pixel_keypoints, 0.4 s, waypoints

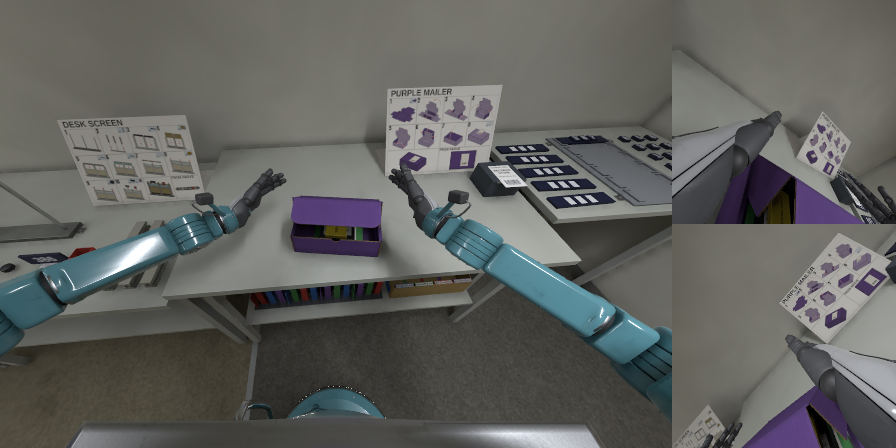R 95 -79 516, -94 -23 26, 35 -55 76, 30, tips 56 104 75, 26 143 97, 4 154 102. L -116 -65 553, 99 -4 14, 14 63 -76, 29, tips 55 -104 74, 26 -143 97, 4 -153 102. Base. Head 0 50. Camera 559, 0 -64 -77

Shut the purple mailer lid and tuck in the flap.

R601441441541447483545432468t499500500i500499501m500500500 L395439519441465535444450519t501500500i500500500m500500500 B500500500 E501500
